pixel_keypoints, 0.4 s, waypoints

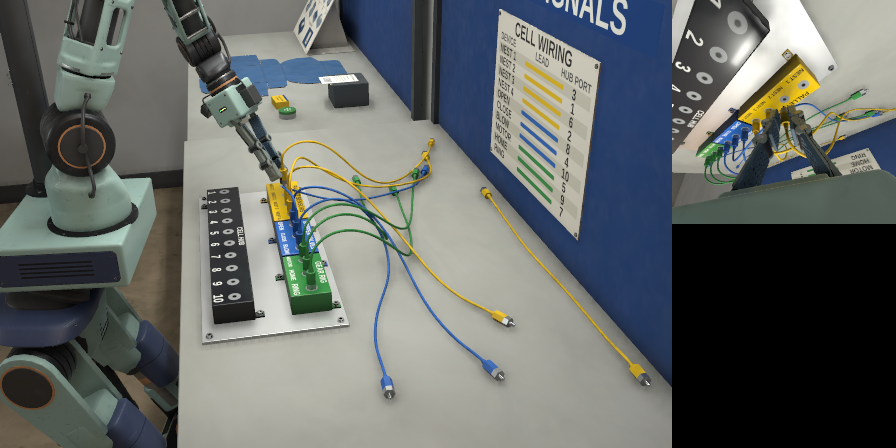R -122 -112 1529, 51 83 22, 35 -43 83, 15. Base. Camera 687, -3 -89 -45

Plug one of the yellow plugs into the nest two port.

R409340504438420507442414499 B500500500
